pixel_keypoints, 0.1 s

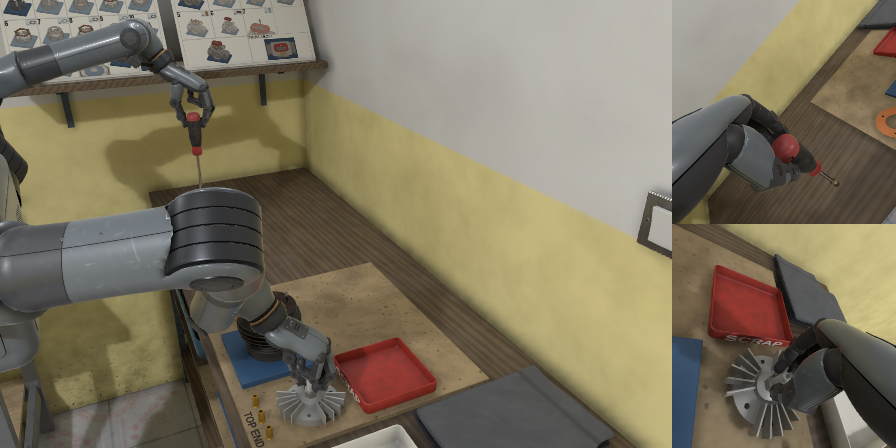R -47 273 977, 1 90 43, 98 7 -17, 13, tips 17 32 123, 25 62 125, 6 61 124, -14 42 57. L -337 -245 1316, 1 90 43, -99 6 -10, 20, tips 16 -28 124, 25 -67 125, 6 -60 123, -14 -43 57. Base. Camera 738, -2 -90 -43

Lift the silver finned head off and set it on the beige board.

R470645500458727501487732498t500492500i501509500m500510500r500498507 L352268500353345500364344499t503486496i499513496m499502499r500500500
